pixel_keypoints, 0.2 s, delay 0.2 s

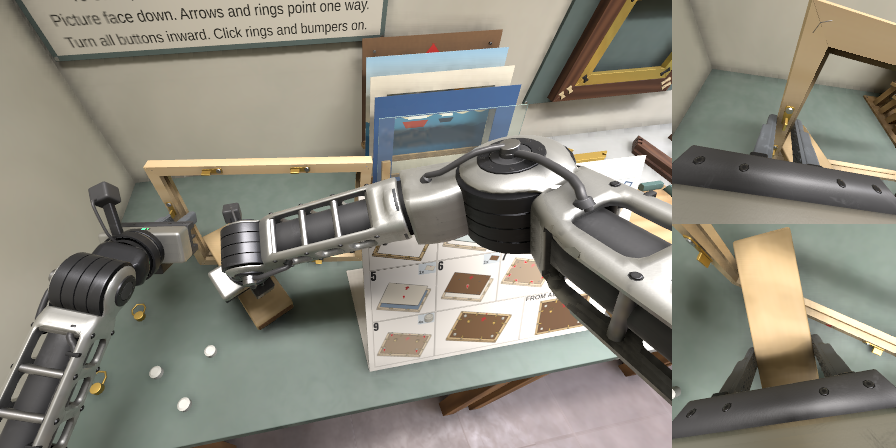R -155 103 561, -23 34 91, 78 -49 38, 72. L -270 -8 531, -2 -36 93, 100 -2 1, 21. Base. Head 5 50. Camera 533, 0 -64 -76

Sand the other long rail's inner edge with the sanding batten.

R413558502395600504434563498 L307537506353492505341493505 B500500500
